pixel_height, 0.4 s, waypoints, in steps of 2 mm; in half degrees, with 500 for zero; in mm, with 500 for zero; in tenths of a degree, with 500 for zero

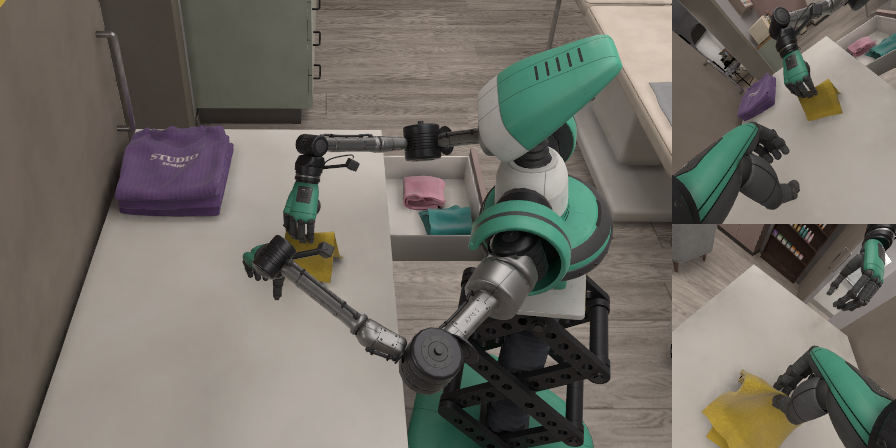R -56 1228 1321, -1 100 1, -19 0 -98, 3, tips 15 32 124, 22 51 126, 5 50 127, -13 47 122, -27 49 109. L -120 1135 1076, -2 100 4, 27 5 -96, 40, tips 15 -19 124, 21 -74 125, 4 -75 125, -12 -75 121, -27 -76 110. Base. Camera 2139, 1 67 74, 100 -1 0

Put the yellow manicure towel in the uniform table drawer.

R307229467500500500497t506543478i496475487m500485492r500499499l500501500 L272275513500500500501t500500500m500500500l500500500 B500500500
